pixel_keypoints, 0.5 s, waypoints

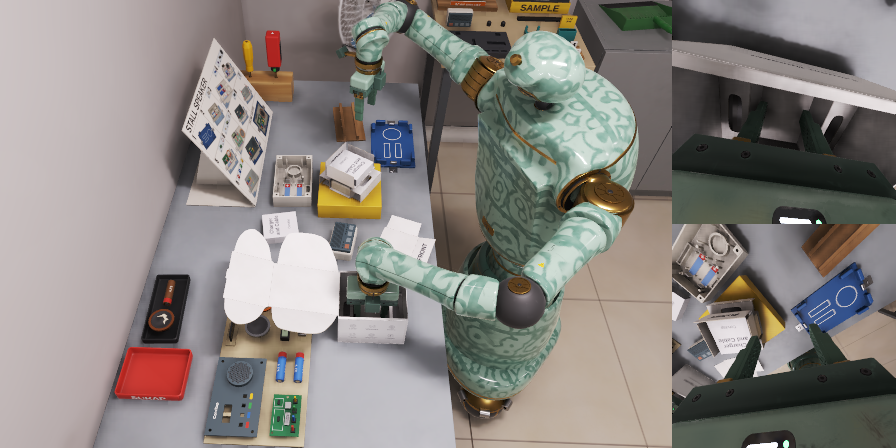R 78 -309 1495, -2 67 75, 45 -66 60, 68. L 79 209 1295, 0 66 75, 100 3 -2, 47. Base. Camera 1126, 1 -66 -75

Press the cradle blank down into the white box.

R531267500 L536588501542634501523633500 B500500500
